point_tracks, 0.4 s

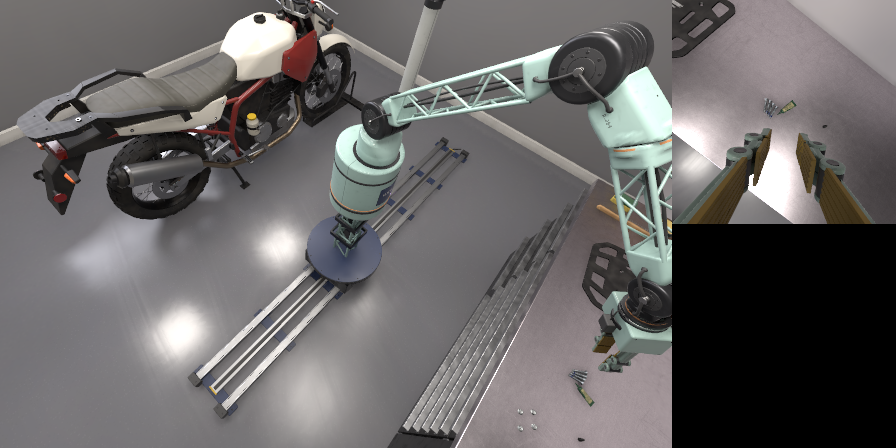R 746 368 874, 23 69 69, -20 72 -66, 40. Base. Camera 2066, 10 -53 -85
0: (621.3, 336.6, 0.791)
1: (600.4, 345.2, 0.893)
2: (608.1, 366.8, 0.854)
base: (0.000, 0.000, 0.000)

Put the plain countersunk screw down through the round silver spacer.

0: (632.2, 349.0, 0.859)
1: (602.8, 350.0, 0.971)
2: (610.4, 370.8, 0.936)
